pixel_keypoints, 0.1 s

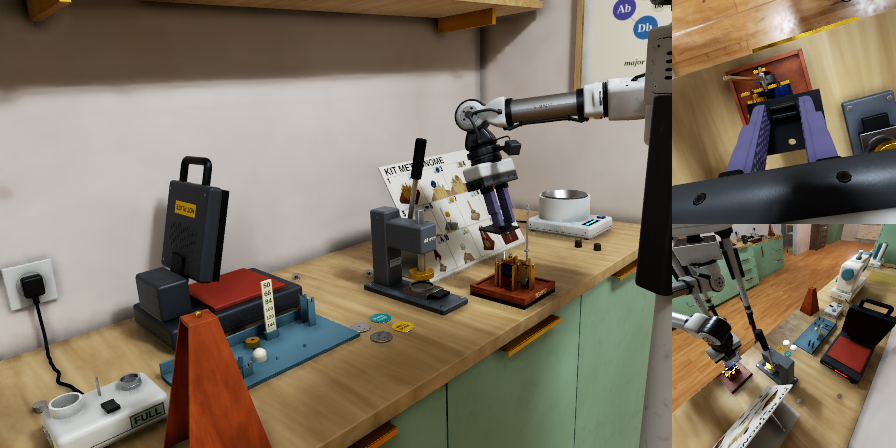R 346 -9 1078, 27 96 -4, -79 19 -58, 27. Camera 446, -7 -97 -24

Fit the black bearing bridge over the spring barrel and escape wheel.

R658431513680510505674513518
